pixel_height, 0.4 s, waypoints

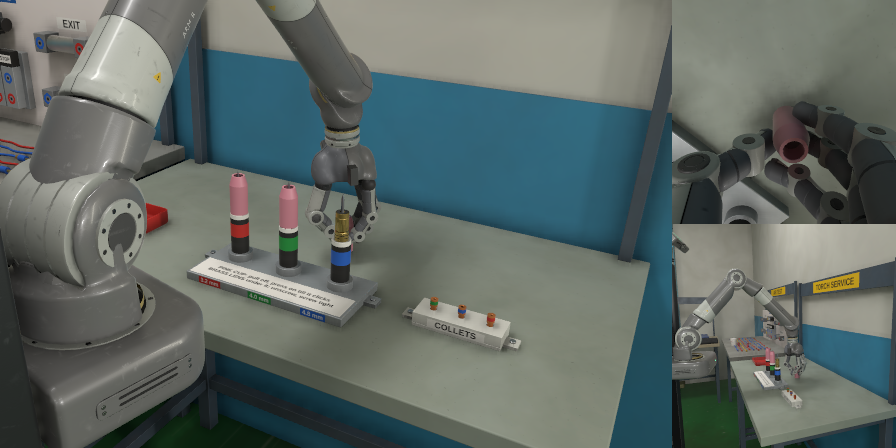R 33 522 1115, 6 100 4, 96 -7 29, 17, tips 0 -17 174, 30 17 179, 0 23 179, -30 -8 170. Camera 570, 1 41 91, 100 -3 0

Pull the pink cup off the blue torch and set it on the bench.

R343235042500500500485t500516494i500477490m500478492r500505502
